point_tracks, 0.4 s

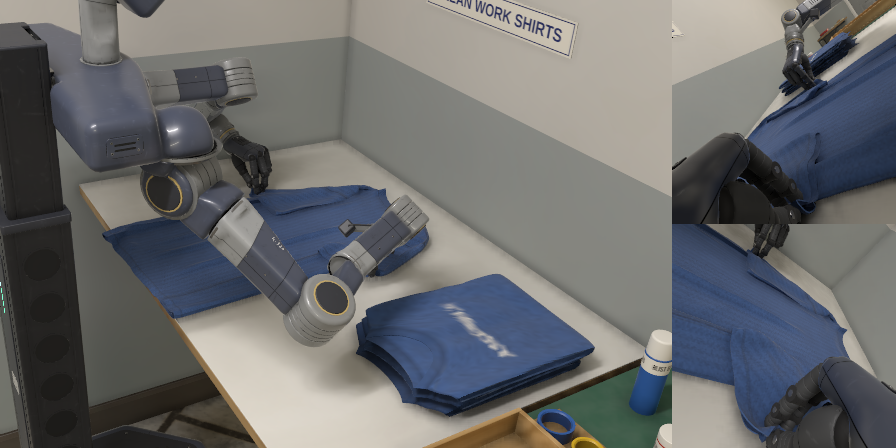R 73 91 1688, -9 81 58, -18 -59 79, 0, tips 15 37 126, 25 50 125, 7 50 126, -10 40 66, -22 39 59. L -192 -88 1977, 30 93 19, -74 10 67, 0, tips 14 -39 125, 24 -50 126, 5 -50 127, -10 -40 65, -22 -39 59. Base. Camera 1692, 7 -88 -47
0: (376.7, 219.9, 1.618)
1: (370.8, 269.4, 1.680)
2: (368.7, 263.4, 1.696)
3: (0.015, 0.037, 0.126)
4: (0.025, 0.050, 0.125)
5: (0.007, 0.050, 0.126)
6: (-0.010, 0.040, 0.066)
7: (-0.022, 0.039, 0.059)
10: (240.4, 140.4, 1.954)
11: (253.7, 187.7, 1.983)
12: (259.2, 186.6, 1.970)
13: (0.014, -0.039, 0.125)
14: (0.024, -0.050, 0.126)
15: (0.005, -0.050, 0.127)
16: (-0.010, -0.040, 0.065)
17: (-0.022, -0.039, 0.059)
base: (0.000, 0.000, 0.000)

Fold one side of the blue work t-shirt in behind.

0: (378.0, 219.7, 1.613)
1: (371.3, 268.0, 1.679)
2: (369.3, 261.6, 1.694)
3: (0.021, 0.081, 0.102)
4: (0.017, 0.029, 0.115)
5: (0.004, 0.030, 0.113)
6: (-0.010, 0.040, 0.062)
7: (-0.020, 0.040, 0.055)
10: (241.5, 137.6, 1.950)
11: (254.5, 184.9, 1.980)
12: (260.1, 183.9, 1.967)
13: (0.020, -0.080, 0.102)
14: (0.016, -0.029, 0.116)
15: (0.003, -0.028, 0.113)
16: (-0.010, -0.040, 0.061)
17: (-0.020, -0.040, 0.054)
